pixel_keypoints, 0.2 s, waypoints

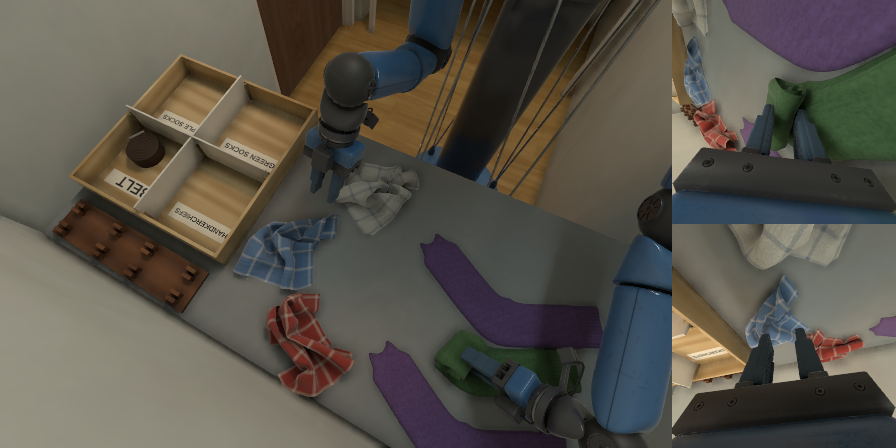R -22 -67 660, -19 66 73, 82 51 -25, 30. L 261 261 637, -47 -16 87, 55 71 43, 28. Base. Camera 731, -4 -37 -93

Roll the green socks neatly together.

R499372500 L700765494643717497633694493 B500500500
